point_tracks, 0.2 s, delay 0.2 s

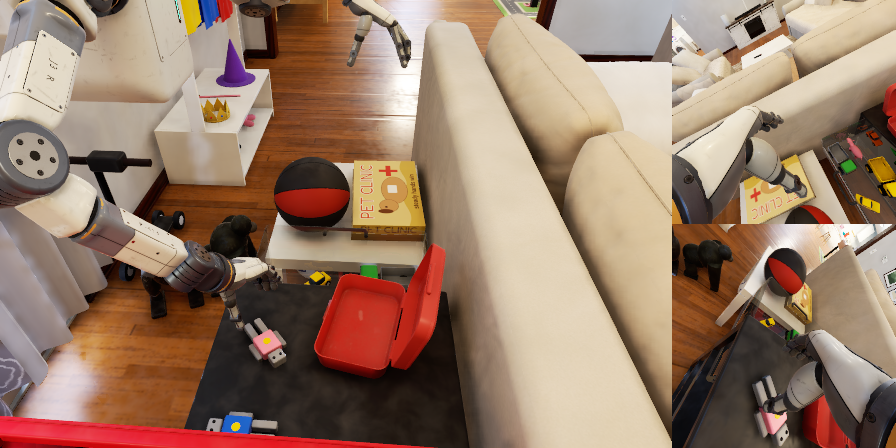R -163 153 867, 21 79 58, 29 -61 73, 83, tips 15 -2 124, 21 96 125, 4 96 125, -12 97 122, -28 98 106. L 92 -359 997, -1 91 42, -100 -4 7, 96, tips 15 12 123, 21 -106 124, 4 -106 125, -13 -107 122, -28 -104 102. Camera 1387, -1 -77 -64
0: (228.5, 255.7, 0.797)
1: (238.2, 323.2, 0.829)
2: (261.1, 283.1, 0.905)
3: (0.015, -0.002, 0.124)
4: (0.021, 0.096, 0.125)
5: (0.004, 0.096, 0.125)
6: (-0.012, 0.097, 0.122)
7: (-0.028, 0.098, 0.106)
10: (379.4, 0.3, 0.946)
11: (350.5, 60.3, 1.001)
12: (403.1, 61.2, 0.993)
13: (0.015, 0.012, 0.123)
14: (0.021, -0.106, 0.124)
15: (0.004, -0.106, 0.125)
16: (-0.013, -0.107, 0.122)
17: (-0.028, -0.104, 0.102)

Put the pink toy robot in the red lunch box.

0: (236.4, 260.6, 0.787)
1: (237.5, 329.0, 0.818)
2: (272.8, 292.2, 0.885)
3: (0.016, -0.002, 0.125)
4: (0.021, 0.096, 0.126)
7: (-0.028, 0.097, 0.106)
10: (379.4, 0.4, 0.946)
11: (350.5, 60.4, 1.001)
12: (403.0, 61.3, 0.993)
